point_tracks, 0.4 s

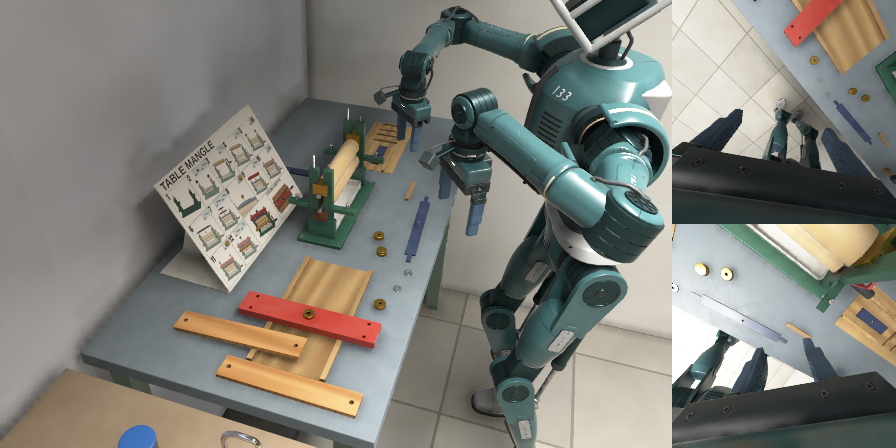R 186 -216 1522, -1 78 62, -45 -56 70, 52. L 229 -26 1102, -1 80 60, -27 -58 76, 110. Base. Camera 952, 0 -80 -61
0: (410.8, 97.8, 1.448)
1: (414.1, 146.6, 1.497)
2: (399.2, 133.8, 1.548)
10: (465.7, 154.0, 1.030)
11: (442.4, 190.6, 1.152)
12: (472.3, 229.7, 1.053)
base: (0.000, 0.000, 0.000)

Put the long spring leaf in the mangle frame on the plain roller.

0: (428.3, 139.4, 1.444)
1: (435.8, 184.4, 1.502)
2: (410.7, 175.5, 1.533)
10: (465.8, 153.7, 1.030)
11: (442.4, 190.3, 1.152)
12: (472.3, 229.4, 1.052)
